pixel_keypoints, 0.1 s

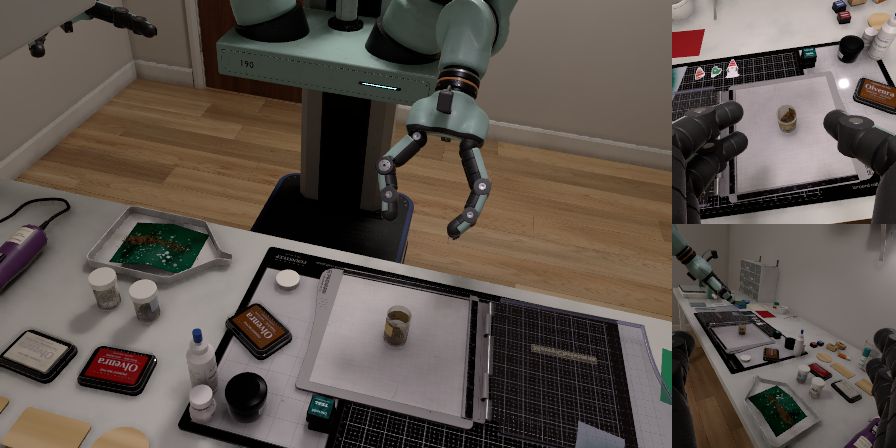R -401 -314 930, 62 59 -53, -77 29 -58, 152, tips 0 -92 177, 15 90 178, -15 90 178. L 123 -12 786, -26 96 -9, -94 -24 23, 70, tips 0 47 177, 15 -45 178, -15 -45 178. Camera 690, 5 -76 -65

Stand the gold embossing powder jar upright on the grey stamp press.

done
